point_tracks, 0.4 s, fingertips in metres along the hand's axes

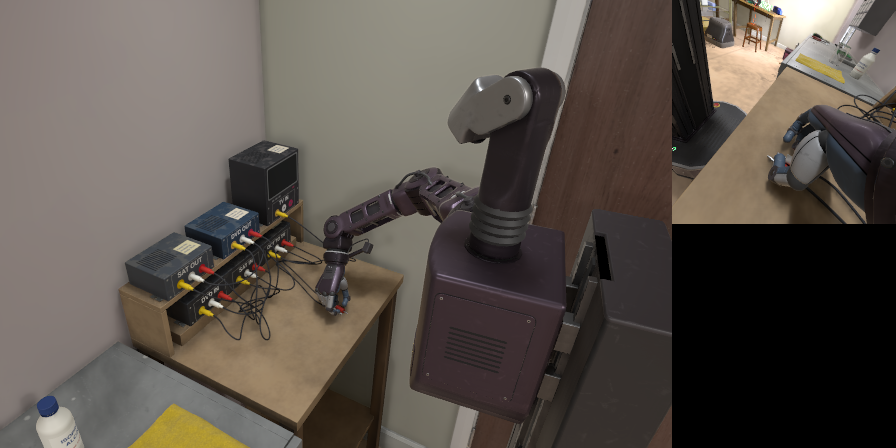R 13 214 1203, 26 91 33, -53 42 -73, 10, tips 14 23 90, 15 56 92, 6 37 62, -8 34 55, -18 33 50. Base. Camera 1619, 3 -86 -51
0: (327.3, 267.2, 1.163)
1: (343.5, 306.2, 1.214)
2: (337.1, 313.0, 1.192)
3 thumb: (0.014, 0.023, 0.090)
4 index: (0.015, 0.056, 0.092)
5 middle: (0.006, 0.037, 0.062)
6 ring: (-0.008, 0.034, 0.055)
7 little: (-0.018, 0.033, 0.050)
base: (0.000, 0.000, 0.000)

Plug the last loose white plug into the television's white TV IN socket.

0: (328.9, 272.9, 1.168)
1: (345.0, 311.5, 1.220)
2: (338.7, 318.4, 1.197)
3 thumb: (0.015, 0.023, 0.090)
4 index: (0.015, 0.056, 0.091)
